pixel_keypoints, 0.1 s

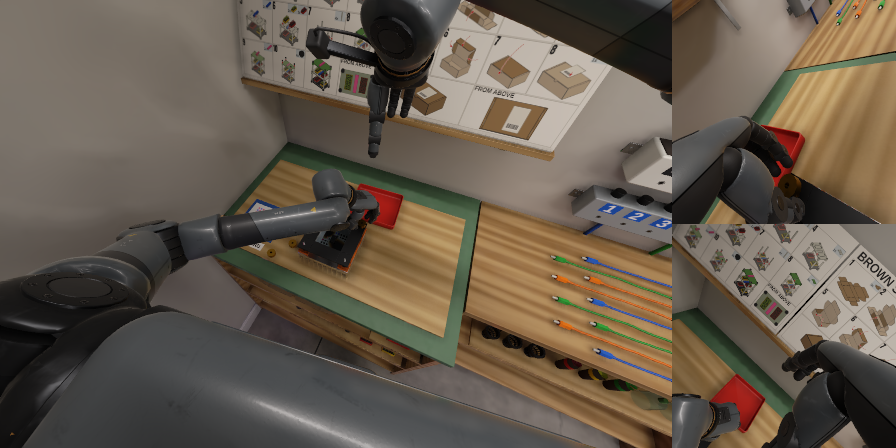R 77 -168 426, 0 56 83, 27 -80 54, 96, tips 17 -13 122, 29 106 123, 6 107 125, -18 107 121. L 80 -7 735, -1 56 83, -84 44 -31, 35, tips 17 -21 124, 26 -72 125, 6 -72 125, -13 -40 66. Base. Head 16 56. Camera 712, 0 -56 -83

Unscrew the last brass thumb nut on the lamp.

R556237500 L530457497518497506533494489t500500500i500500500m500500500r500500500 B500500500 E500500
